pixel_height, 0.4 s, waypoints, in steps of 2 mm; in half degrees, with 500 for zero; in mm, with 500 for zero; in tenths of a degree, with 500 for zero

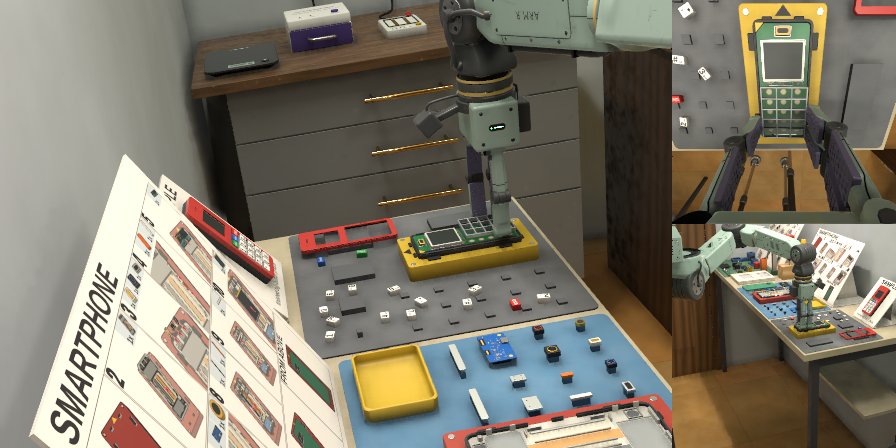R 132 444 1009, 0 100 0, -10 0 99, 49. Base. Camera 1259, -6 39 92, 99 14 0

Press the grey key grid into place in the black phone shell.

R494214405500499499498 B500500500
